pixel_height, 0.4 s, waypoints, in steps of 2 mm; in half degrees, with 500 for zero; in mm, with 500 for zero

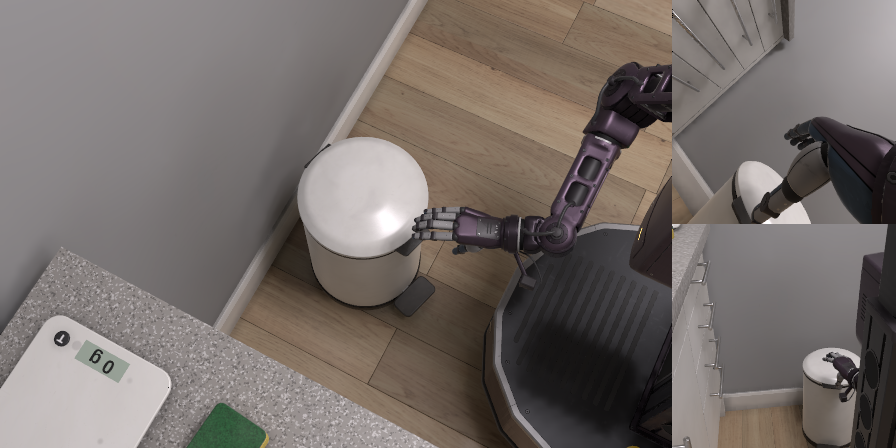R 110 1410 529, -68 73 12, -72 -69 8, 81, tips 13 -10 103, 18 89 104, 3 90 105, -11 90 102, -24 87 86. Camera 1868, -4 93 37, 100 5 0

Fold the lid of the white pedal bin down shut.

R438235244499501498500t500500500i500499500m500500501r500499500l500500499
